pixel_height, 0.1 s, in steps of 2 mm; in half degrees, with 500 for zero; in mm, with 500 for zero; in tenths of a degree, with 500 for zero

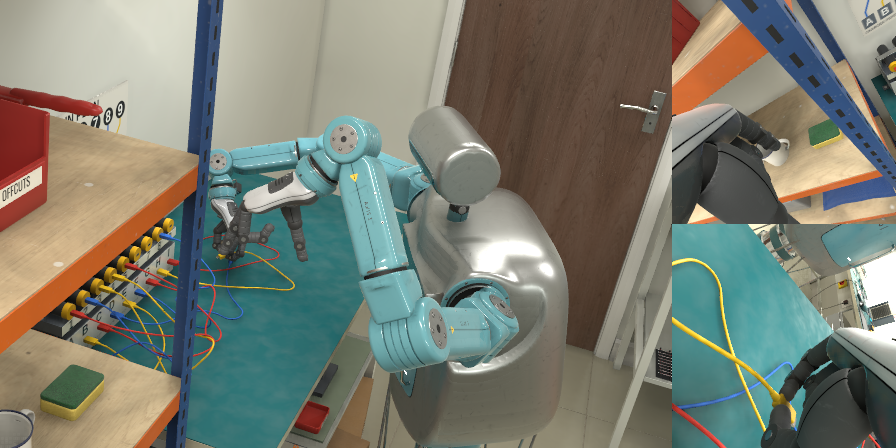R -115 1086 1859, -24 94 -23, 69 0 -72, 0, tips 18 36 105, 19 58 107, 7 45 63. L -14 665 1175, 0 100 0, 100 0 9, 72, tips 15 12 123, 16 -105 124, 6 -44 74. Base. Camera 1938, 7 46 89, 99 -14 0

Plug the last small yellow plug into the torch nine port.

R217252433500531500500t503517489i502484490m500500501 L262250636500500500501t500500500i500500500m500500500 B500500500
